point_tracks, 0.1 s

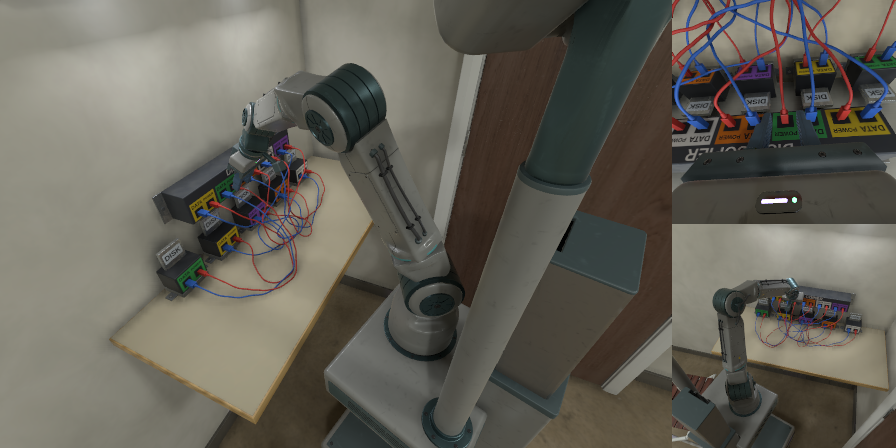R -267 -119 911, -41 55 72, -42 59 -69, 35. Base. Camera 676, -4 -78 -62
0: (250.2, 150.7, 0.824)
1: (246.6, 176.4, 0.930)
2: (234.5, 186.0, 0.892)
base: (0.000, 0.000, 0.000)

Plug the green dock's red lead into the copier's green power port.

0: (262.3, 146.4, 0.801)
1: (259.6, 171.2, 0.915)
2: (242.7, 185.0, 0.861)
